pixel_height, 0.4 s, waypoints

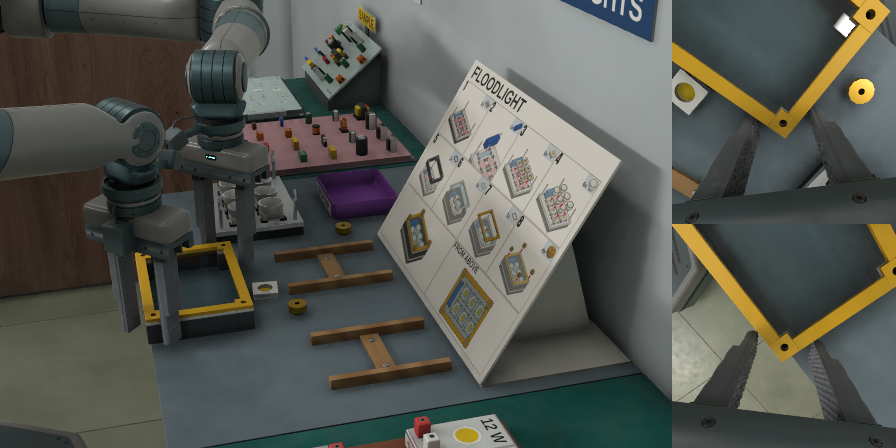R -245 633 1065, 1 100 2, 87 0 -50, 55. L -170 633 1273, -1 100 -1, -86 0 50, 55. Base. Camera 657, -1 42 91, 100 2 0

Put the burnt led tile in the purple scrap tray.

R157278070 L245203079500486500500 B500500500
